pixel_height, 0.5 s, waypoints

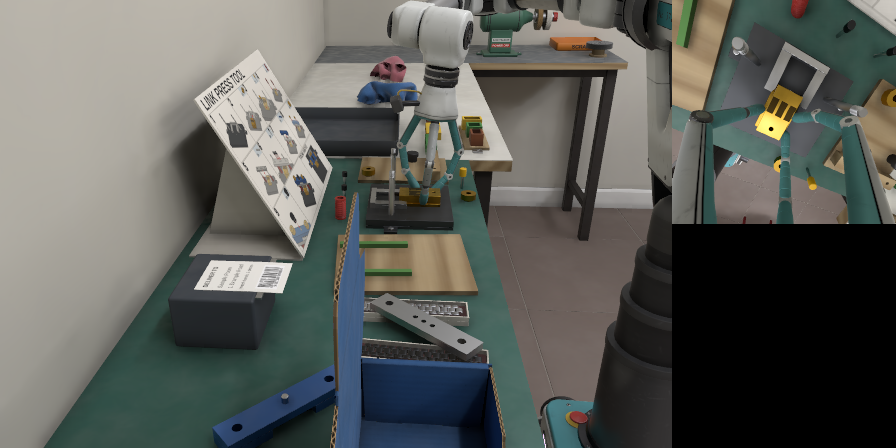R 156 445 1070, -10 100 1, 15 1 99, 42, tips 0 -40 199, 14 13 196, -19 14 197. Base. Camera 480, -1 43 90, 100 2 0

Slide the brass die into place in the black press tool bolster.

R423190035500500500526t500501501i517505503m481507503 B500500500
